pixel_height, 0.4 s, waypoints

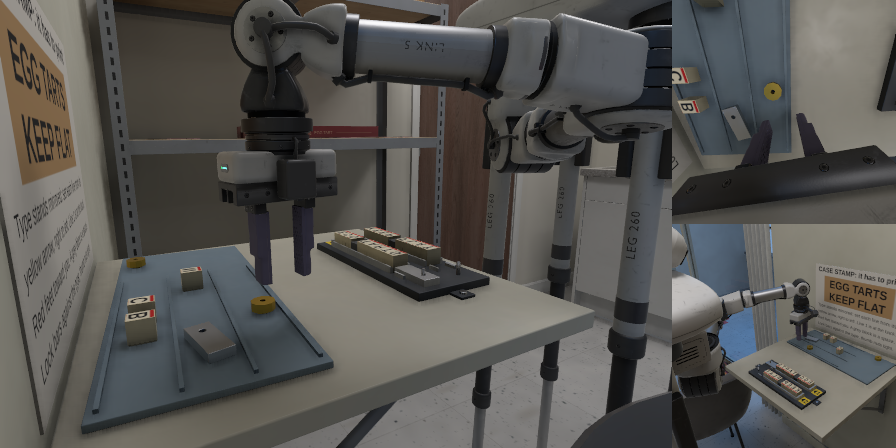R -57 125 402, 0 100 1, 81 0 58, 35. Base. Camera 194, 0 20 98, 100 2 0

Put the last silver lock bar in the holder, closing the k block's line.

R201295056499493501500 B500500500
